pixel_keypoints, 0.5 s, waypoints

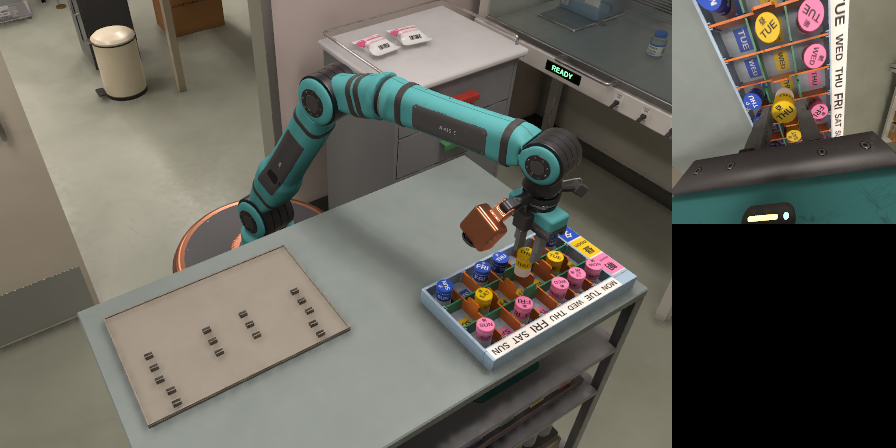R 380 52 1242, 2 76 65, 53 55 -65, 33. Base. Camera 1869, -2 -76 -65

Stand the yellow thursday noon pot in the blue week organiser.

R694502533675558529692578533 B500500500
